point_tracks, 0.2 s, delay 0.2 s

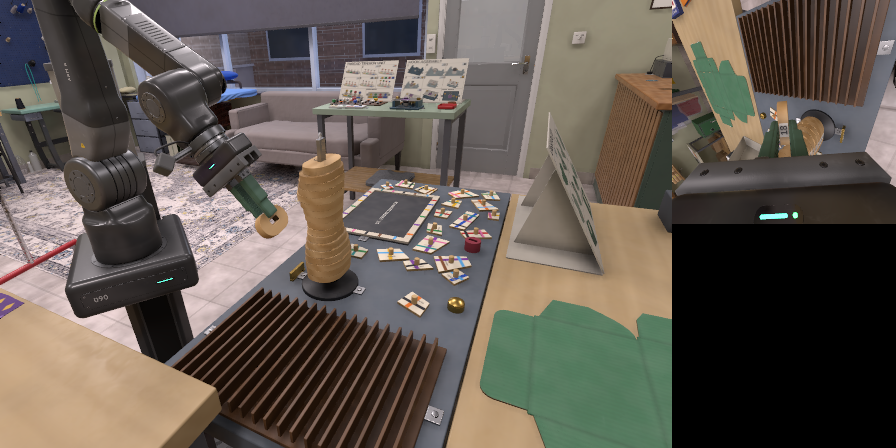R -119 -20 626, 61 77 19, -69 39 61, 13. Base. Camera 464, -5 -90 -43
0: (215.2, 152.8, 0.603)
1: (269.3, 206.7, 0.616)
2: (257.9, 214.9, 0.636)
base: (0.000, 0.000, 0.000)

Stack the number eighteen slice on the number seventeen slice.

0: (215.1, 119.3, 0.606)
1: (279.6, 152.7, 0.593)
2: (276.0, 162.6, 0.605)
